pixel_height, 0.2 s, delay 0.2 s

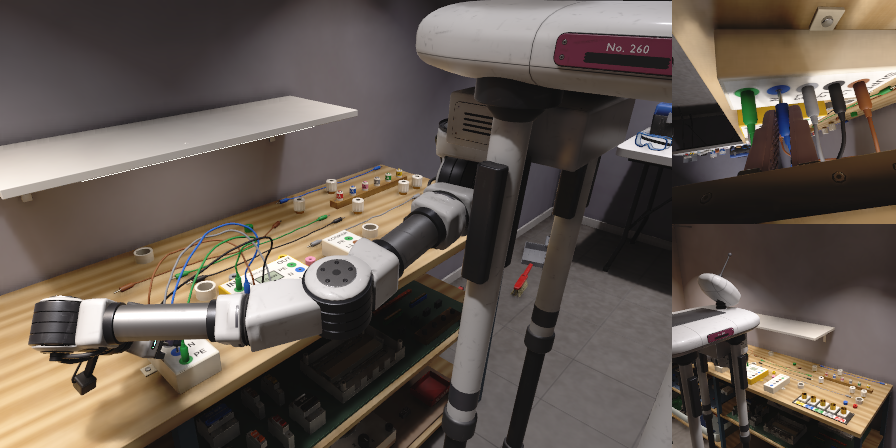R -283 531 651, 34 65 68, -90 1 44, 12. Base. Camera 611, 0 43 90, 100 0 0

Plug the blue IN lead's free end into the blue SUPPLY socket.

R172341072500500500488 B500500500
